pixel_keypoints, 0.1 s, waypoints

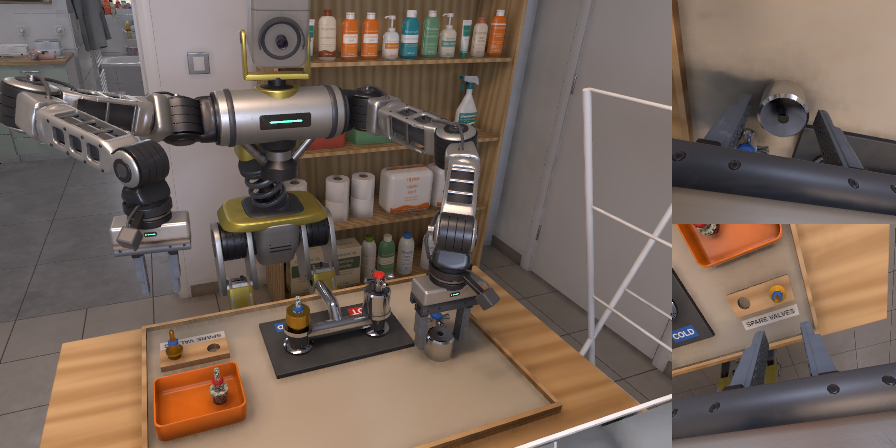R -286 100 779, -3 90 45, -96 9 -25, 36. L 185 201 850, -2 90 44, -94 13 -31, 68. Base. Camera 1437, 2 -90 -44

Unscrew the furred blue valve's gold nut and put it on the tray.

R315492500343587500307593500 L594535467566632469608620469 B501500500
